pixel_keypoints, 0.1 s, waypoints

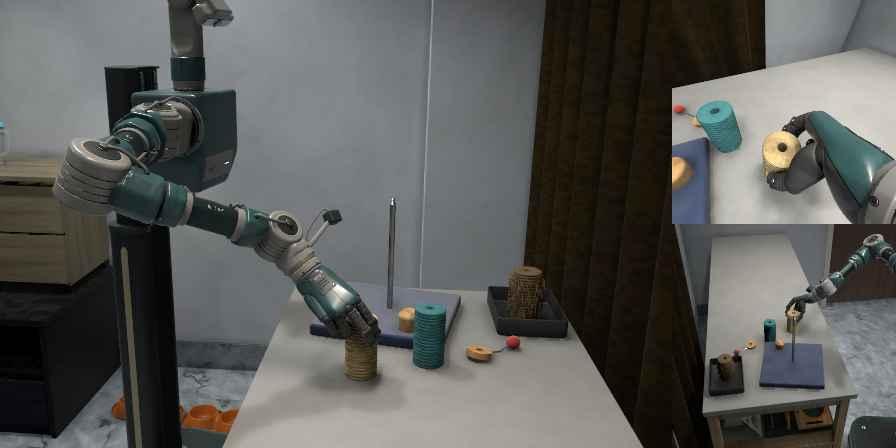R 44 188 1185, 42 78 46, 51 22 -83, 53, tips 15 11 124, 24 78 126, 6 80 126, -10 40 66, -21 40 59. Base. Camera 574, 1 -97 -26

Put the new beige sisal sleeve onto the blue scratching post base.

R495583500516650494532666506t502531493i498483496m499482494r500500497l500500498 B499500500
